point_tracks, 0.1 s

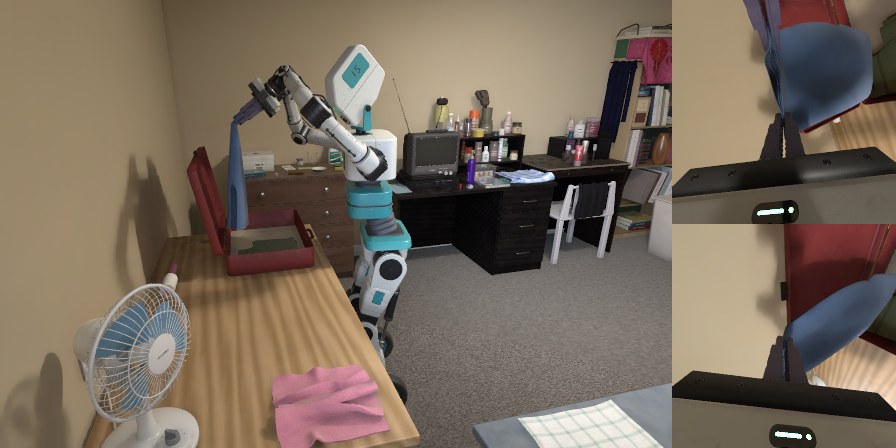R -405 -439 1790, -71 65 -28, 61 76 22, 5. L -386 -415 1656, -79 57 24, 61 76 21, 5. Base. Camera 783, -2 -94 -34
0: (261.0, 103.5, 1.823)
1: (237.7, 117.2, 1.787)
2: (241.6, 122.1, 1.793)
10: (259.5, 97.9, 1.627)
11: (239.0, 120.1, 1.659)
12: (234.7, 114.9, 1.654)
base: (0.000, 0.000, 0.000)

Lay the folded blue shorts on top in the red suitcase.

0: (261.1, 105.8, 1.828)
1: (238.3, 120.4, 1.795)
2: (242.1, 124.8, 1.800)
10: (258.7, 100.5, 1.631)
11: (238.6, 122.6, 1.665)
12: (235.2, 118.6, 1.661)
